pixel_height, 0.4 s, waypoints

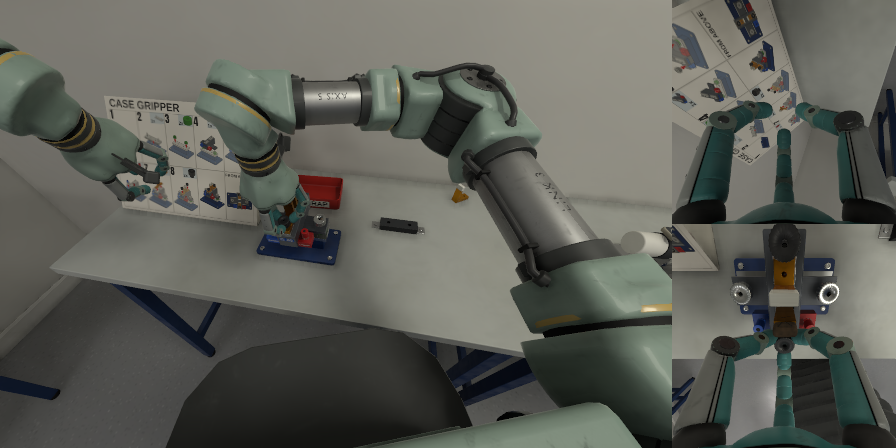R -104 343 338, 3 98 18, 77 9 -64, 19, tips 0 -17 146, 16 9 146, -15 9 146. L -367 276 390, -16 83 53, 1 54 -84, 32, tips 0 24 147, 21 -12 147, -21 -12 147. Base. Camera 495, 0 72 69, 100 0 0

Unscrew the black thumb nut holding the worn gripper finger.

R283214156492500501485t500505499i493496497m507496497 L144175219500500500501t500500500i500500500m500500500 B500500500
